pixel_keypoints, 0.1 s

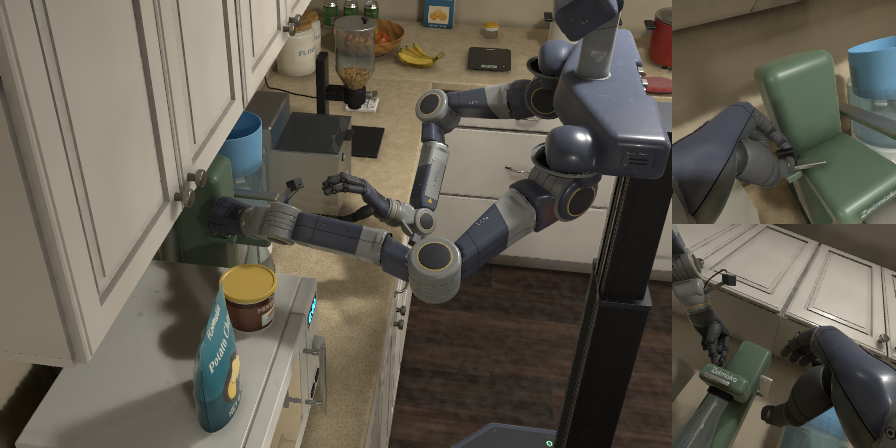R -10 -42 1796, -97 22 -11, -11 -81 -58, 70, tips 15 4 125, 21 89 125, 4 89 125, -13 89 121, -28 92 108. L -227 2 1672, -18 36 92, 85 53 -4, 0, tips 13 -37 123, 16 -57 125, 6 -45 62, -10 -43 56, -22 -42 51. Camera 2177, -1 -82 -57

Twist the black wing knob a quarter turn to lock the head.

R545455500497494499492449501t500500500i500501500m500501500r500500500l500499500 L394474497398504500388496499t514476490i505523489m500501501r500501500l501500500
